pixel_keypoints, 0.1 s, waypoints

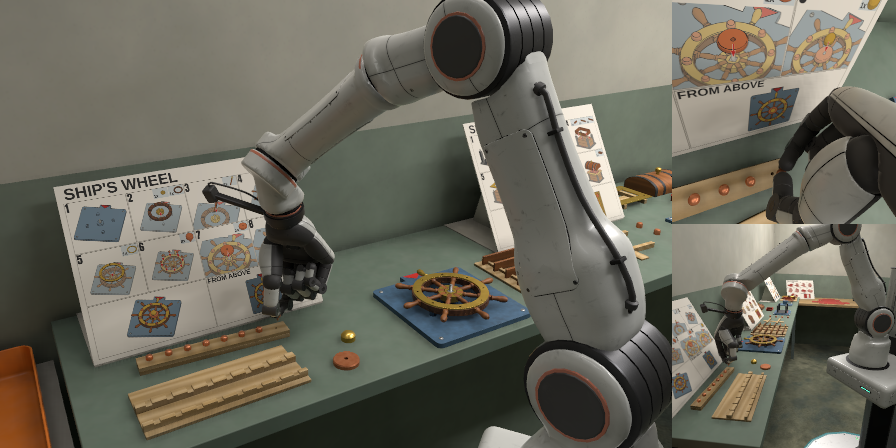R -100 164 1086, -11 99 4, 31 0 95, 0, tips 24 53 155, 26 78 156, 9 64 89, -14 61 79, -31 59 72. Base. Camera 603, -1 -92 -38

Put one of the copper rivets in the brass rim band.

R477494500467597505471594504t501506497i501496498m500499501r500500499l501500500 B500500500
